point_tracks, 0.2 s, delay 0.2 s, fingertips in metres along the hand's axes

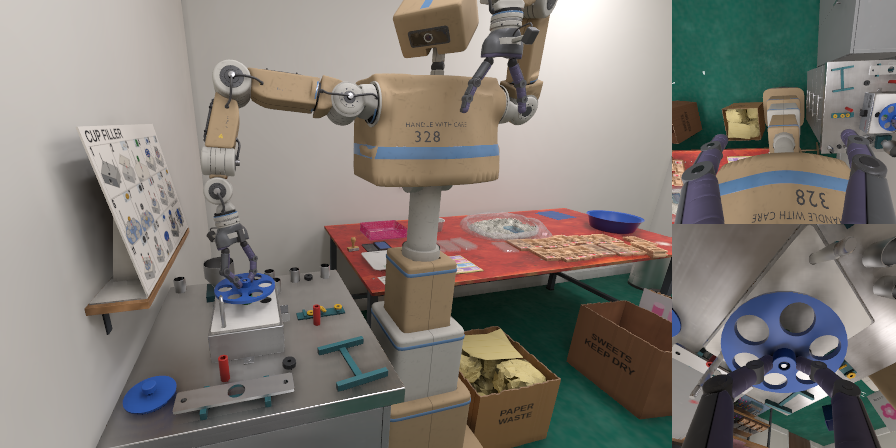R -237 144 851, 22 96 18, 53 -27 80, 21, tips 0 -19 146, 0 19 146. L 350 -259 727, 0 95 30, -97 8 -24, 126, tips 0 75 146, 0 -74 147. Base. Camera 1409, 0 -95 -30
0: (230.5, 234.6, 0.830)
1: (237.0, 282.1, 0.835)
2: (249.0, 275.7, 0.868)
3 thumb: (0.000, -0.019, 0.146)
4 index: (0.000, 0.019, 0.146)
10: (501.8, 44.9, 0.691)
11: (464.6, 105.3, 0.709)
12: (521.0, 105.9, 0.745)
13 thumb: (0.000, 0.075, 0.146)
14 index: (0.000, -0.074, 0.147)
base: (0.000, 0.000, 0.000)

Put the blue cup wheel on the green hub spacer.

0: (231.1, 241.2, 0.835)
1: (239.6, 287.2, 0.846)
2: (247.2, 283.1, 0.866)
3 thumb: (0.000, -0.009, 0.142)
4 index: (0.000, 0.004, 0.141)
10: (501.7, 44.9, 0.691)
11: (464.5, 105.3, 0.709)
12: (520.9, 105.9, 0.745)
